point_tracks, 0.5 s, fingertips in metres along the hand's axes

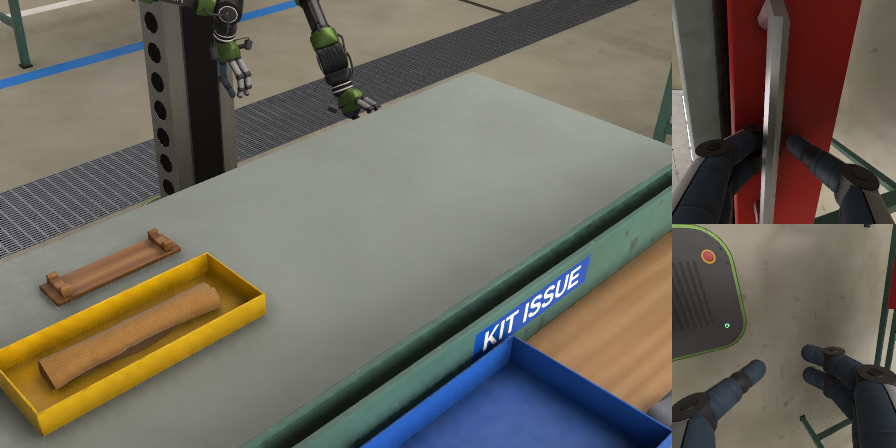R -272 -364 2281, 24 93 28, 65 6 -75, 33, tips 0 -26 145, 12 24 146, -12 24 146. L 116 -260 2247, 64 66 -38, -24 65 72, 3, tips 0 11 145, 12 -9 146, -12 -9 146. Base. Camera 1724, 2 -84 -54
0: (224.2, 47.6, 2.248)
1: (230.9, 91.3, 2.301)
2: (241.7, 90.1, 2.262)
3 thumb: (0.000, -0.026, 0.145)
4 index: (0.012, 0.024, 0.146)
5 middle: (-0.012, 0.024, 0.146)
10: (348.9, 100.1, 2.292)
11: (376.4, 130.1, 2.255)
12: (378.8, 123.9, 2.238)
13 thumb: (0.000, 0.011, 0.145)
14 index: (0.012, -0.009, 0.146)
15 middle: (-0.012, -0.009, 0.146)
base: (0.000, 0.000, 0.000)

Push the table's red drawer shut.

0: (224.3, 47.6, 2.248)
1: (230.9, 91.3, 2.301)
2: (241.7, 90.1, 2.261)
5 middle: (-0.012, 0.025, 0.147)
10: (353.0, 102.0, 2.282)
11: (380.5, 132.6, 2.246)
12: (383.3, 125.5, 2.227)
14 index: (0.012, -0.012, 0.148)
15 middle: (-0.012, -0.012, 0.148)
